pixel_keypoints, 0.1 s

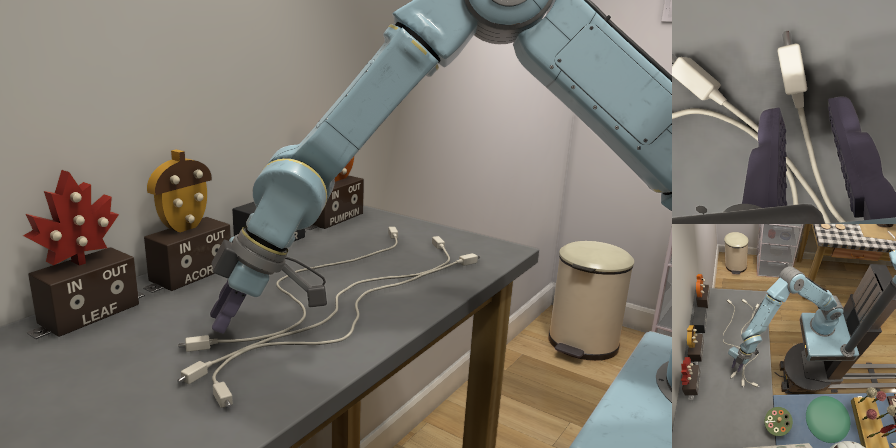R -144 121 795, -49 86 18, -24 -33 91, 25. Camera 1222, 0 -94 -34

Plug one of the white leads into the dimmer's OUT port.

R425525500
